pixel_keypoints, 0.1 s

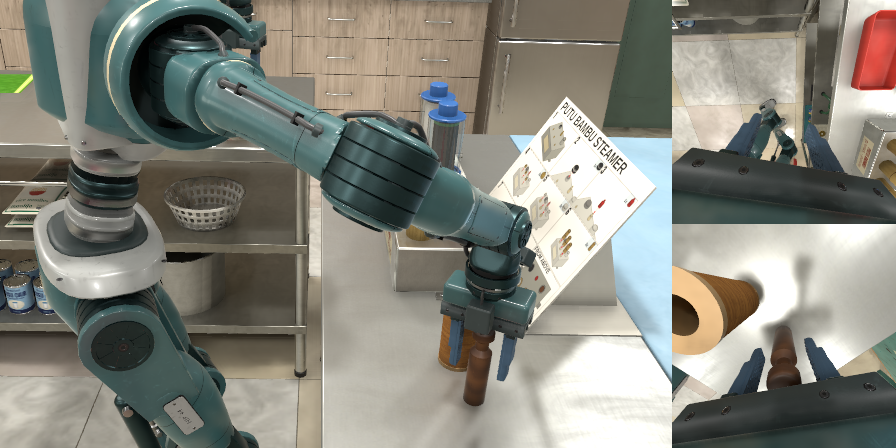R 195 188 957, -3 89 46, 88 24 -41, 56. L -200 -292 1438, -3 88 47, 97 13 -20, 61. Base. Camera 676, 3 -88 -47

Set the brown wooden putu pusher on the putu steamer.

R652592499629697491654710508 B500500500
